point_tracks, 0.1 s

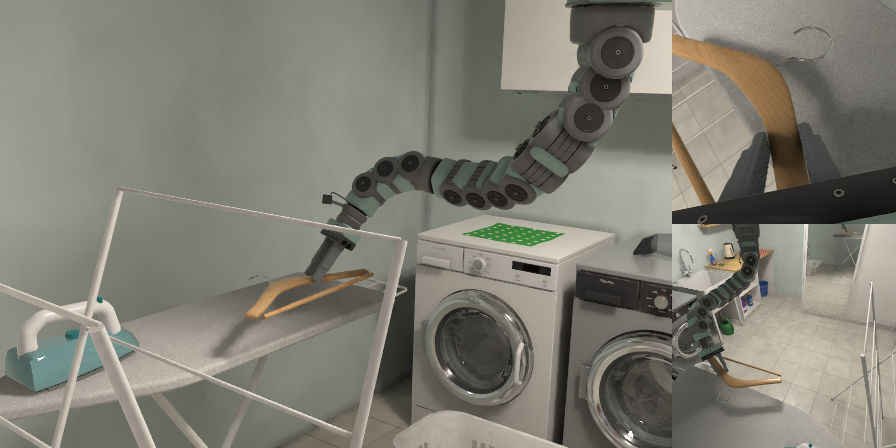R -54 124 1863, -55 83 -8, -41 -19 89, 33. Base. Camera 1498, 1 -98 -20
0: (339.9, 233.0, 1.872)
1: (317.2, 276.0, 1.839)
2: (308.9, 270.6, 1.886)
base: (0.000, 0.000, 0.000)

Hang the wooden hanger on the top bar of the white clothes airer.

0: (339.6, 232.6, 1.873)
1: (314.2, 273.8, 1.855)
2: (311.1, 271.8, 1.872)
